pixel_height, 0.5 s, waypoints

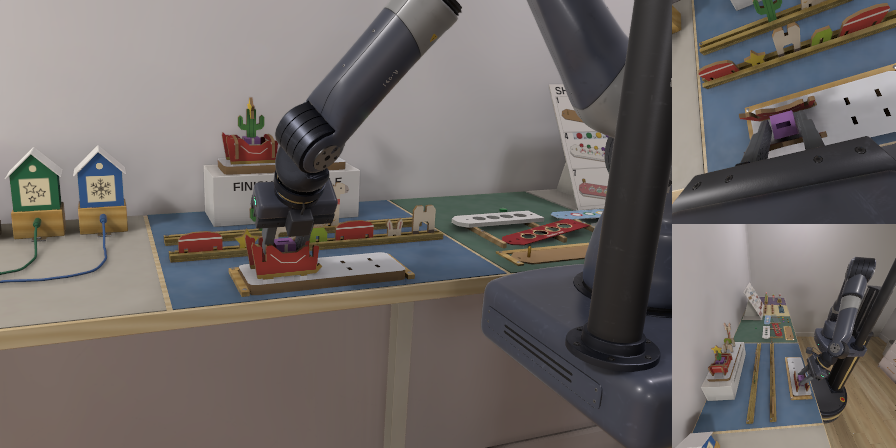R -71 312 945, -19 81 55, 94 0 33, 39. Base. Camera 371, 1 28 96, 100 -3 0

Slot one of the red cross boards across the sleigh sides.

R288221092502490502500 B500500500
